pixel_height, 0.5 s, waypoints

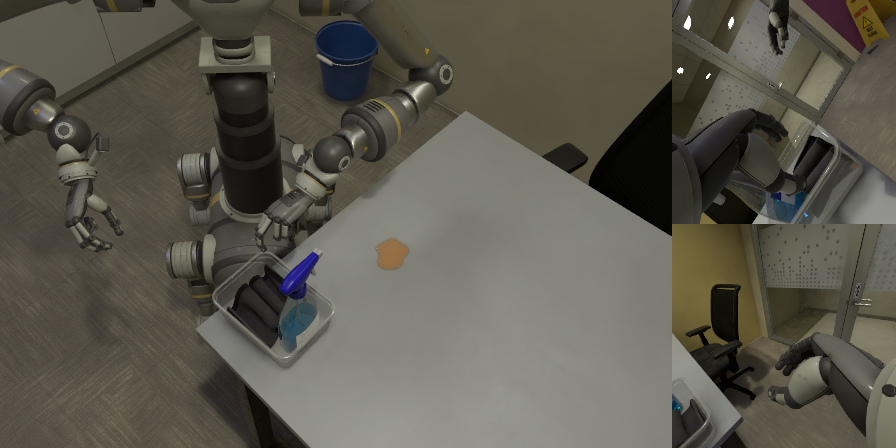R -388 895 626, 63 70 -34, -42 -6 -91, 22, tips 13 22 104, 20 56 105, 5 57 105, -8 34 56, -18 33 50. L -94 974 678, -12 91 -40, 79 34 52, 57, tips 13 -5 104, 20 -74 105, 5 -75 105, -9 -33 56, -18 -33 50. Camera 1119, 2 80 60, 100 -2 0

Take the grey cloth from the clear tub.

R110237224500500500501t500500500i500500500m500500500r499500500l500500500 L260274116501499499475t501480499i500513500m500512499r500499498l500500499
